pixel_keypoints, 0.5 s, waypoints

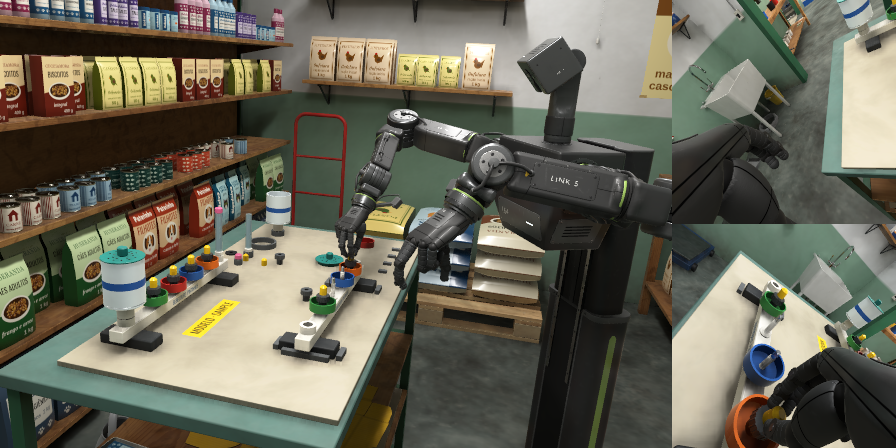R 40 73 1476, -7 96 27, -61 17 -78, 9, tips 13 27 104, 20 48 105, 5 50 105, -9 35 47, -18 34 43. L 139 86 933, -5 96 28, 91 -7 42, 69, tips 13 2 105, 20 -80 105, 5 -80 105, -8 -33 55, -18 -33 50. Base. Camera 598, 5 -96 -28

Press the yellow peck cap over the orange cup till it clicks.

R518467498519534500510539496t500496500i500504500m500504500r500500500l500500500 L593470500607574499562583501t500499500i500500500m500500500r500499499l500500500 B501500500
